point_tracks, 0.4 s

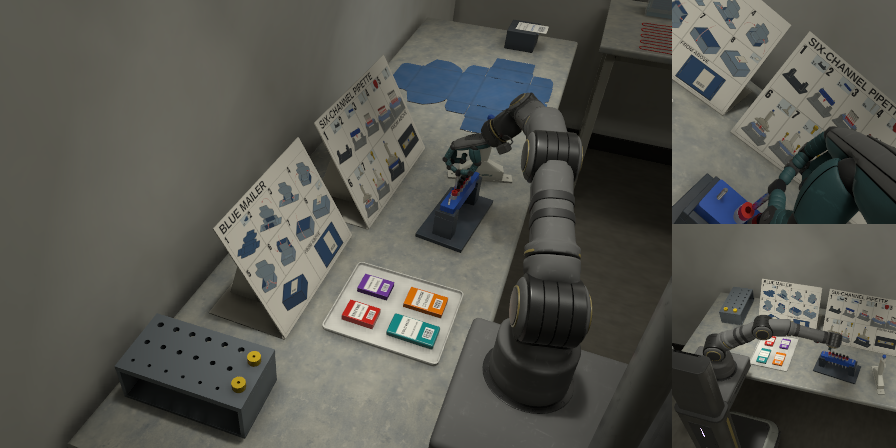R 283 -117 1459, -14 83 54, -86 -37 35, 2, tips 15 28 90, 15 48 92, 6 37 53. Base. Camera 991, 2 -78 -63
0: (469.4, 125.8, 1.394)
1: (460.9, 174.4, 1.455)
2: (452.0, 171.2, 1.462)
3: (0.015, 0.028, 0.090)
4: (0.015, 0.048, 0.092)
5: (0.006, 0.037, 0.053)
base: (0.000, 0.000, 0.000)

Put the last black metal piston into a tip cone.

0: (469.7, 128.2, 1.397)
1: (459.7, 176.5, 1.458)
2: (451.8, 173.4, 1.465)
3: (0.016, 0.034, 0.087)
4: (0.016, 0.042, 0.088)
